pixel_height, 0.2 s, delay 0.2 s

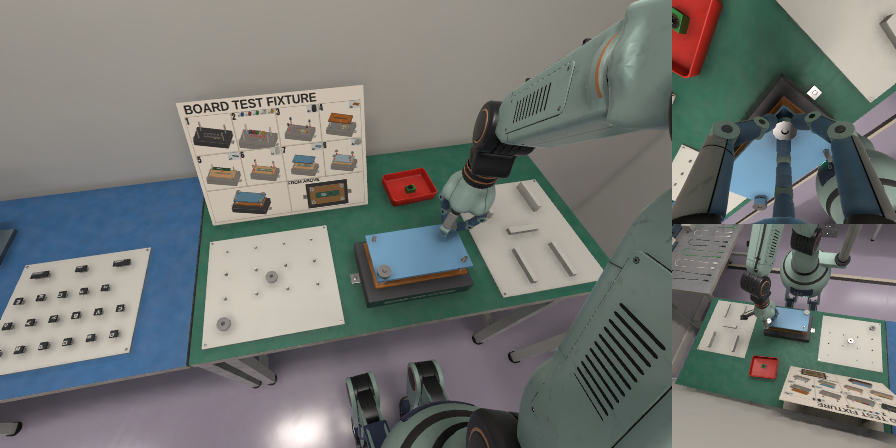R 252 527 356, 0 100 0, 33 0 -94, 20, tips 0 -17 146, 16 10 145, -16 9 146. Base. Head -10 56. Camera 643, 0 83 56, 100 0 0

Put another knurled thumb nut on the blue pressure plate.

R450224115500486500487t500499500i501500500m499501500 B500500500
